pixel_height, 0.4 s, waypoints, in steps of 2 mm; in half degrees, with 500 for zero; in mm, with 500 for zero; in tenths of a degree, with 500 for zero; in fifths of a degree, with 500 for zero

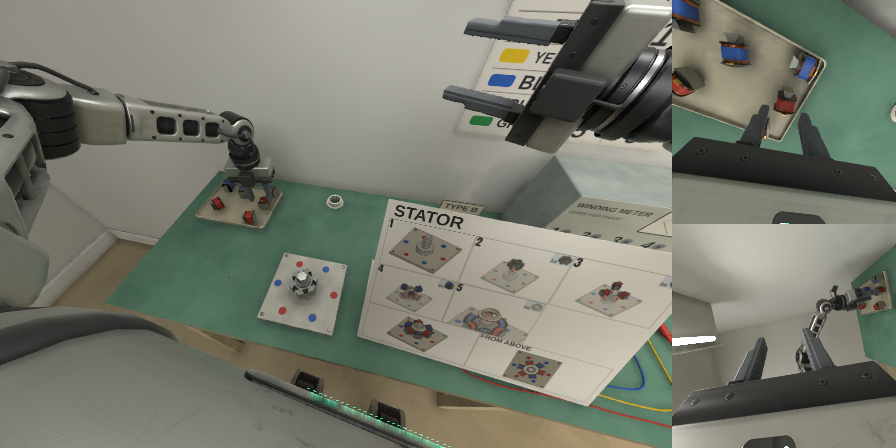R 145 82 294, -79 0 62, 0 100 0, 50. L -221 461 474, 0 100 0, 100 0 -1, 42. Base. Head 18 51. Camera 1300, 0 78 63, 100 0 0

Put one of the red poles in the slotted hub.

R466063609501500500500 L262203404500501501500 B500500500
